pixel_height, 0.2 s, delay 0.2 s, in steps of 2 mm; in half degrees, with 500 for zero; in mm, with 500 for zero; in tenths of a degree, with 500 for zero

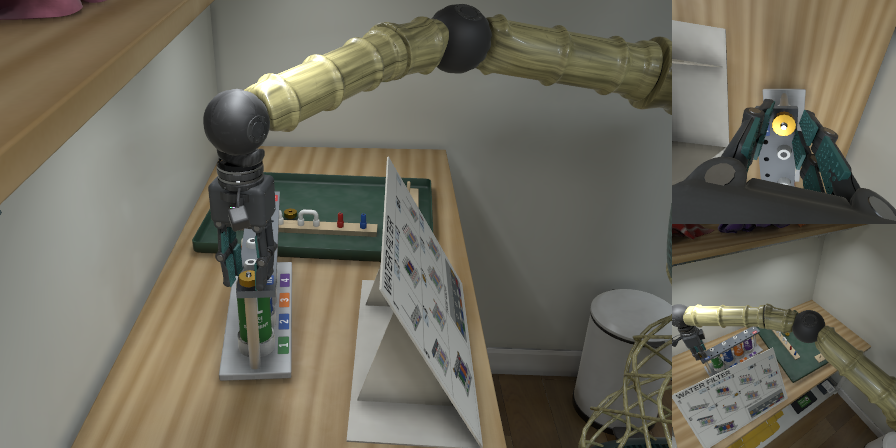R -132 558 883, 0 100 1, -97 0 24, 36. Base. Camera 1557, 0 48 88, 100 0 0

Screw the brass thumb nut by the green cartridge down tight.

R247269499500403500500 B500500500
